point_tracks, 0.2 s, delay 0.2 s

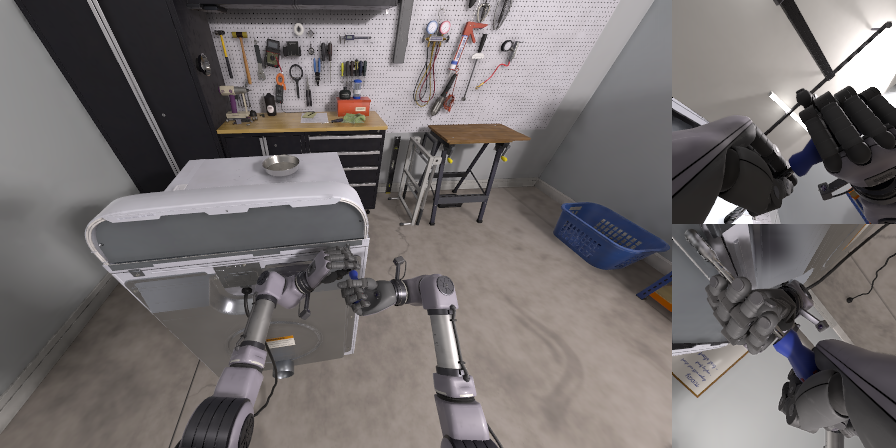R 17 135 511, -63 -41 -66, -76 49 41, 0, tips 20 64 106, 21 40 64, 5 37 64, -11 35 62, -27 35 55. L 54 116 613, 98 -9 16, -3 77 64, 0, tips 14 -47 122, 21 -50 125, 5 -46 124, -11 -48 122, -30 -57 109. Base. Head 0 40. Camera 1385, 0 -76 -64
0: (370.0, 293.0, 0.590)
1: (346.0, 280.4, 0.507)
2: (339.2, 283.8, 0.515)
3: (0.020, 0.064, 0.106)
4: (0.021, 0.040, 0.064)
5: (0.005, 0.037, 0.064)
6: (-0.011, 0.035, 0.062)
7: (-0.027, 0.035, 0.055)
10: (310.9, 270.7, 0.594)
11: (354.4, 267.7, 0.620)
12: (355.0, 262.9, 0.607)
13: (0.014, -0.047, 0.122)
14: (0.021, -0.050, 0.125)
15: (0.005, -0.046, 0.124)
16: (-0.011, -0.048, 0.122)
17: (-0.030, -0.057, 0.109)
base: (0.000, 0.000, 0.000)
head: (0.001, 0.698)

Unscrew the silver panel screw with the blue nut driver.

0: (376.0, 282.5, 0.576)
1: (333.0, 288.2, 0.527)
2: (331.2, 292.0, 0.541)
3: (0.026, 0.084, 0.088)
4: (0.021, 0.043, 0.059)
5: (0.005, 0.045, 0.067)
6: (-0.011, 0.036, 0.053)
7: (-0.026, 0.036, 0.049)
10: (307.9, 268.5, 0.593)
11: (351.5, 265.4, 0.619)
12: (352.1, 260.6, 0.606)
13: (0.021, -0.082, 0.099)
14: (0.019, -0.028, 0.112)
15: (0.005, -0.038, 0.118)
16: (-0.011, -0.041, 0.119)
17: (-0.031, -0.056, 0.108)
base: (0.000, 0.000, 0.001)
